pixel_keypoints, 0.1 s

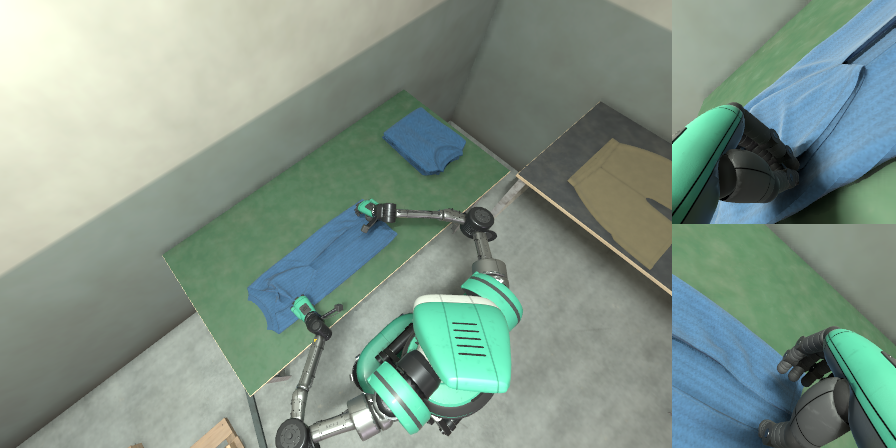R 123 -23 1370, 4 41 91, -64 -69 34, 50, tips 15 14 125, 21 80 125, 4 79 125, -12 80 122, -27 82 109. L -131 332 1324, -14 24 96, 63 77 -10, 0, tips 15 -41 125, 21 -53 126, 4 -52 126, -13 -49 122, -27 -51 110. Base. Camera 1366, -4 -42 -91

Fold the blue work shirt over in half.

Rt500500500i500500500m500500500r500500500l500500500 L469618498470622498466614499t500503500i500498500m500497500r500494500l500495500 B500500500
